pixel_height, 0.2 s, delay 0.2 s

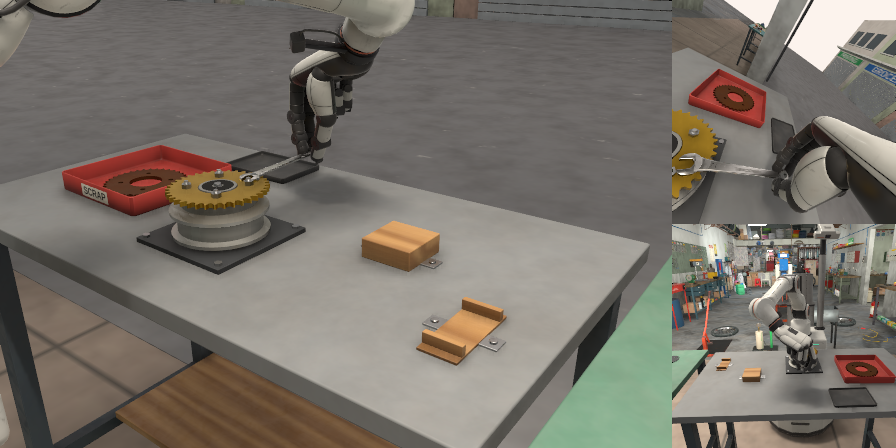R -42 311 1055, -7 99 8, -46 -10 88, 9, tips 22 52 176, 34 80 178, 8 85 178, -14 61 79, -31 60 72. Base. Camera 409, -1 39 92, 100 1 0

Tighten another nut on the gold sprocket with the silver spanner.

R318148099500504500491t504525491i496483493m500489495r500500500l501499501 B500500500
